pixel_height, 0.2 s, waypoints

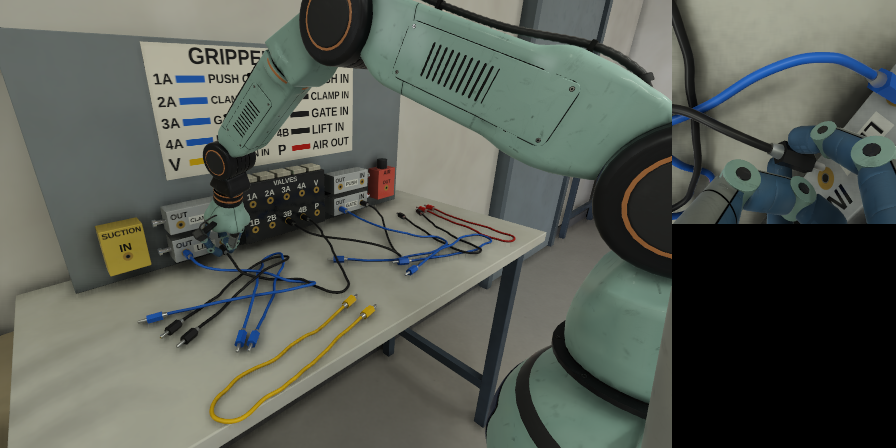R -261 366 741, -23 93 27, -59 -36 72, 20, tips 0 27 99, 14 4 143, -11 3 142. Base. Camera 413, 0 37 93, 100 1 0

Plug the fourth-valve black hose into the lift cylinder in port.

R228248047500499500485t500500500i485498492m513498493 B500499500
